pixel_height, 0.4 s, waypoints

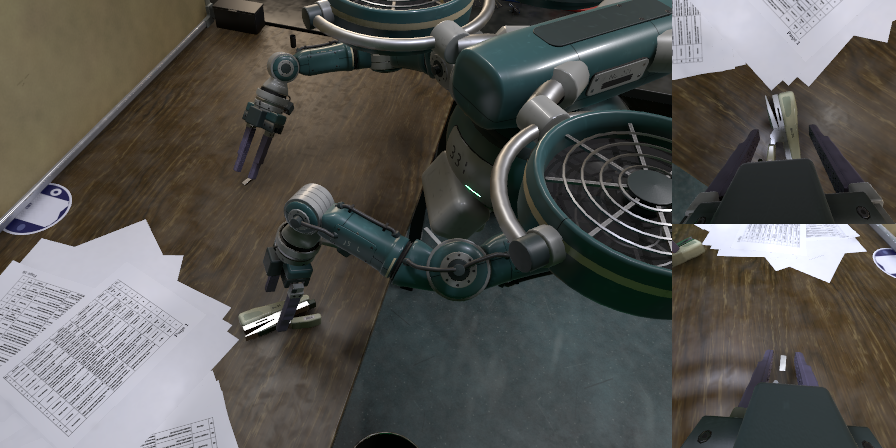R -196 799 862, -37 76 -53, -82 0 58, 31. L -104 787 512, -28 96 -9, -31 0 95, 72. Camera 834, 0 75 66, 100 0 0

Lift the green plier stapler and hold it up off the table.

R245169036 L277312020500500500490
